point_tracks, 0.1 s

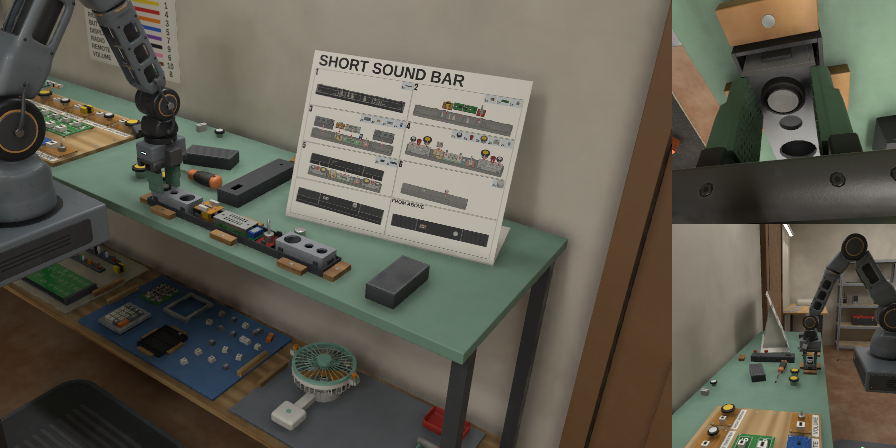R -382 -90 1537, -4 89 46, 59 -35 73, 36. Base. Camera 695, 4 -89 -46
0: (159.2, 131.2, 1.482)
1: (153.6, 186.3, 1.517)
2: (173.1, 178.5, 1.557)
base: (0.000, 0.000, 0.000)

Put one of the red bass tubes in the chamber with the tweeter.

0: (158.3, 126.9, 1.477)
1: (152.8, 182.3, 1.511)
2: (172.4, 174.6, 1.552)
